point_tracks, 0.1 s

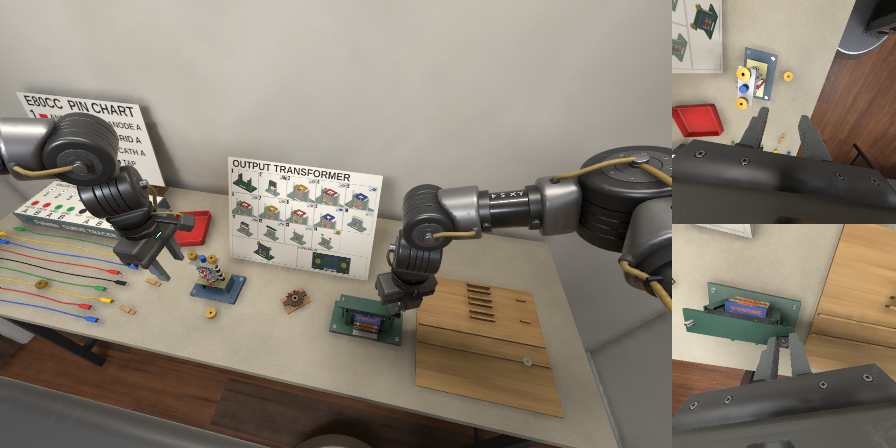R 139 187 664, 0 67 74, 98 -16 15, 16. L -350 88 623, 0 67 74, -20 73 -65, 43. Base. Camera 738, 0 -67 -74
0: (406.3, 277.8, 0.575)
1: (389.2, 307.6, 0.662)
2: (404.2, 304.3, 0.667)
10: (141.8, 227.2, 0.533)
11: (160.9, 277.1, 0.602)
12: (177.8, 252.8, 0.643)
base: (0.000, 0.000, 0.000)

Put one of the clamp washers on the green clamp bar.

0: (405.7, 279.1, 0.579)
1: (390.9, 308.0, 0.666)
2: (401.8, 305.7, 0.670)
10: (142.1, 227.1, 0.534)
11: (161.1, 277.0, 0.602)
12: (178.0, 252.7, 0.643)
